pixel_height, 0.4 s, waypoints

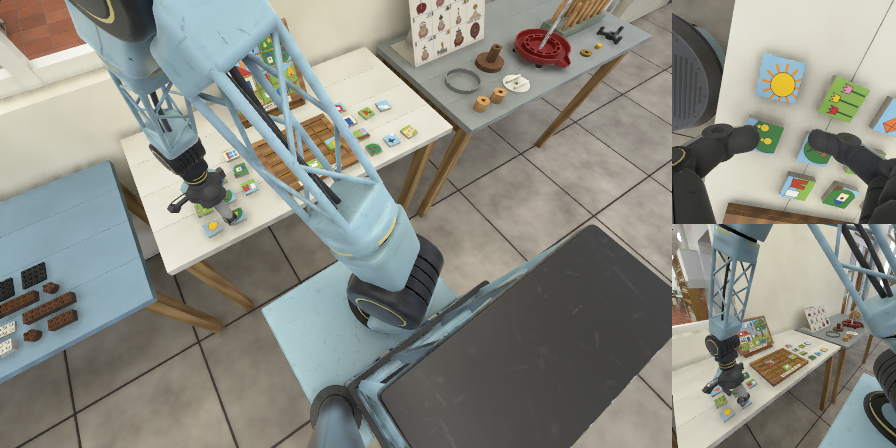R -353 757 438, -4 100 3, -74 -5 68, 47, tips 0 -36 158, 30 124 157, 0 34 160, -30 123 158. Camera 804, 0 89 46, 100 0 0

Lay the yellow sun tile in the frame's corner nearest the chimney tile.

R208223038499522500501t500500500i500500500m500500500r500501499
